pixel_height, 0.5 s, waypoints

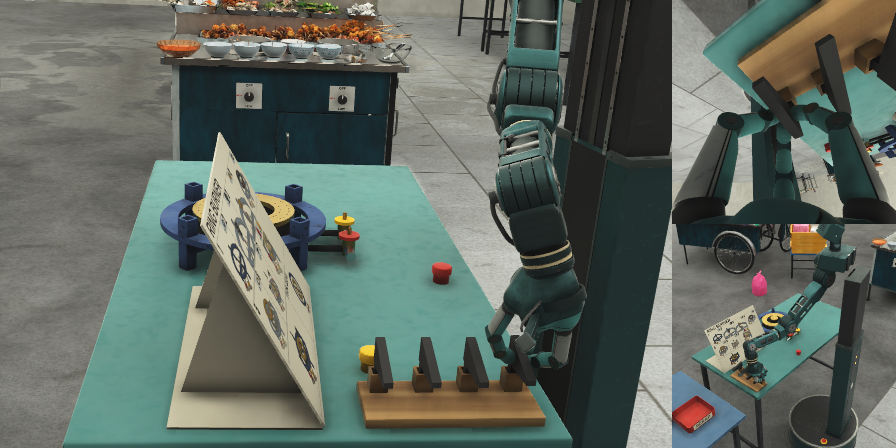R 273 541 1037, -4 92 40, -58 -34 74, 11, tips 0 -12 150, 15 9 152, -10 6 150. Base. Camera 614, 2 34 94, 100 -5 0

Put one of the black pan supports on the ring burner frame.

R520308137498497505489t500510495i481489489m513492492 B500500500
